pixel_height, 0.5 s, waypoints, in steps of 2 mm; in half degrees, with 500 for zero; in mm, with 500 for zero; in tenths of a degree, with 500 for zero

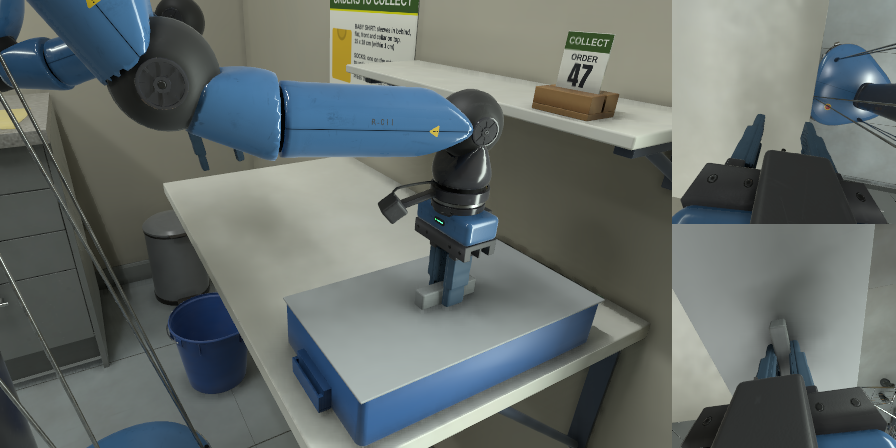R 150 350 518, 0 100 0, 47 0 -88, 18. L -195 253 772, 22 97 -11, -90 16 -39, 50. Base. Camera 1257, 1 44 90, 100 -1 0

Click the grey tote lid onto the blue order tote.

R444294449499500501490 L221157502500500500500 B500500500
